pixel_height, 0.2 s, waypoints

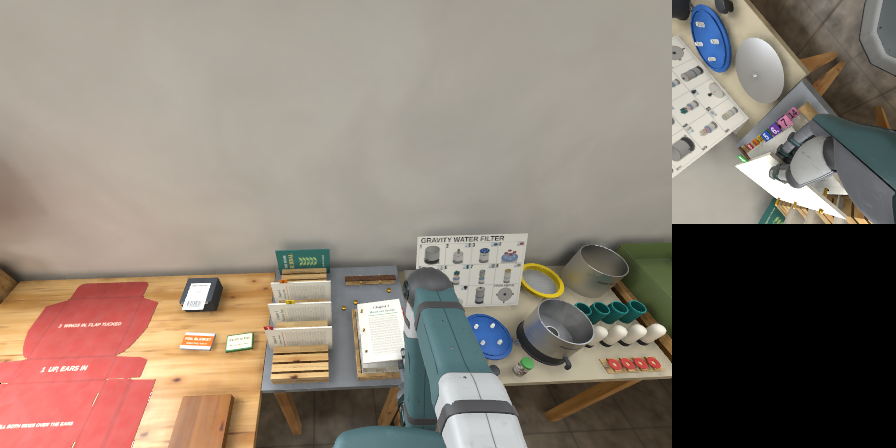R 204 903 364, -8 -15 99, 12 98 16, 2, tips 15 37 125, 22 54 125, 5 55 125. Base. Camera 1028, 0 70 72, 100 0 0

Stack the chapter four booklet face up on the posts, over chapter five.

R403358115484500500506t500497500i500504500m500504500 B500500500
